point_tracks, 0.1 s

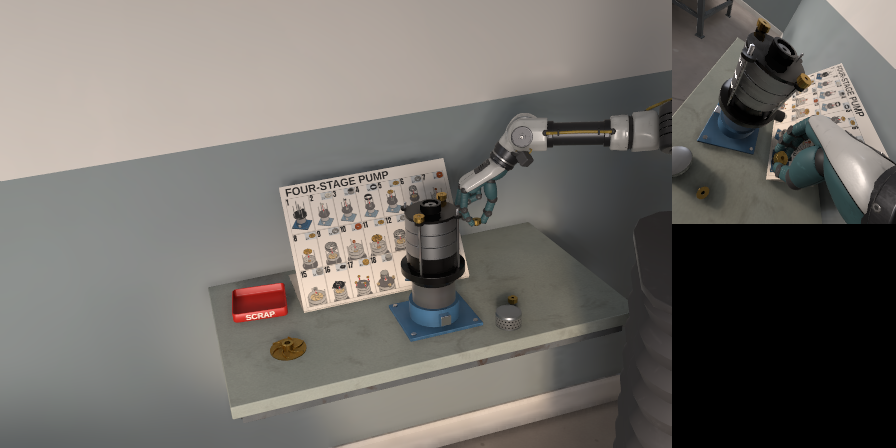R 321 -12 1580, 9 90 42, -100 7 7, 12, tips 14 33 124, 24 60 125, 5 61 125, -10 42 56, -22 42 51. Base. Camera 880, -9 -90 -43
0: (476.0, 168.3, 1.529)
1: (483.4, 217.2, 1.579)
2: (469.0, 218.2, 1.581)
3: (0.014, 0.033, 0.124)
4: (0.024, 0.060, 0.125)
5: (0.005, 0.061, 0.125)
6: (-0.010, 0.042, 0.056)
7: (-0.022, 0.042, 0.051)
base: (0.000, 0.000, 0.000)

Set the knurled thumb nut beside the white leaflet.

0: (477.7, 195.7, 1.565)
1: (482.2, 243.2, 1.614)
2: (473.4, 242.7, 1.620)
3: (0.015, 0.050, 0.118)
4: (0.023, 0.054, 0.123)
5: (0.006, 0.054, 0.122)
7: (-0.021, 0.042, 0.051)
